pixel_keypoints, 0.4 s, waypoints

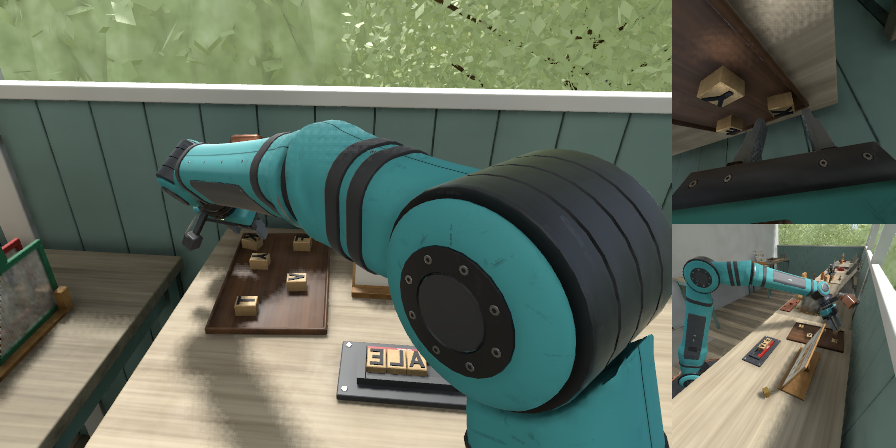R -173 12 872, 22 40 89, -94 -17 31, 50. Camera 475, 0 -88 -48

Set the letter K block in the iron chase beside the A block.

R388477512
